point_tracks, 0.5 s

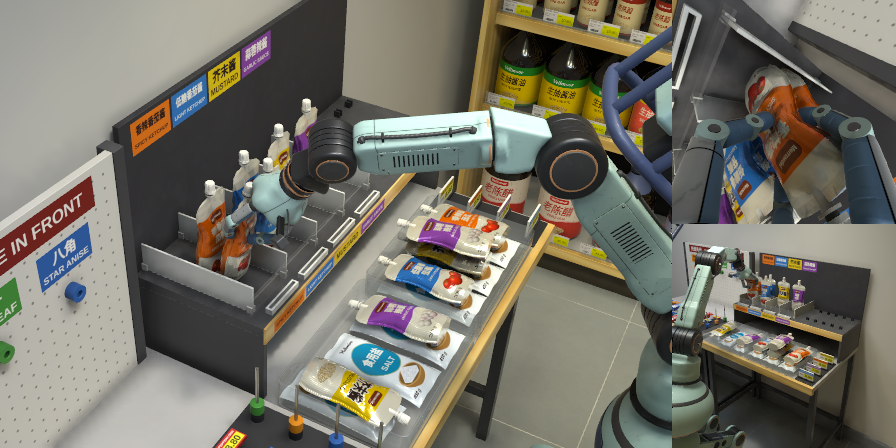R -154 8 1520, -59 46 66, -70 -70 -13, 37, tips 0 -21 146, 23 10 146, -30 15 147. Base. Camera 1214, 4 -80 -60
0: (282.6, 192.9, 1.441)
1: (255.0, 239.7, 1.524)
2: (230.5, 215.5, 1.516)
3: (0.000, -0.021, 0.146)
4: (0.023, 0.010, 0.146)
5: (-0.030, 0.015, 0.147)
base: (0.000, 0.000, 0.000)

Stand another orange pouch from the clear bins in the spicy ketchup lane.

0: (282.6, 205.7, 1.456)
1: (251.9, 248.1, 1.538)
2: (234.2, 230.6, 1.532)
3: (0.000, -0.020, 0.144)
4: (0.017, 0.009, 0.144)
5: (-0.023, 0.013, 0.145)
